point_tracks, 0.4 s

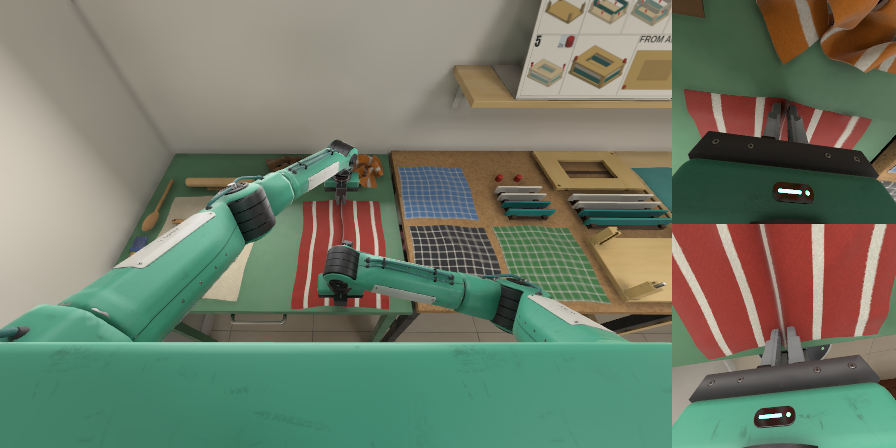R 12 209 722, 0 57 82, 100 1 -1, 11. L 17 -84 925, 0 57 82, 100 0 0, 11. Base. Head 0 55. Camera 1506, 0 -57 -82
0: (339.8, 281.3, 0.623)
1: (333.7, 297.5, 0.722)
2: (344.7, 297.6, 0.722)
10: (340.3, 175.6, 0.827)
11: (344.1, 199.7, 0.925)
12: (335.5, 199.7, 0.925)
base: (0.000, 0.000, 0.000)
head: (0.000, 0.961)

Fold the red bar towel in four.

0: (340.2, 281.1, 0.626)
1: (335.2, 297.5, 0.725)
2: (343.5, 297.6, 0.724)
10: (340.3, 176.4, 0.829)
11: (343.1, 200.4, 0.928)
12: (336.4, 200.4, 0.928)
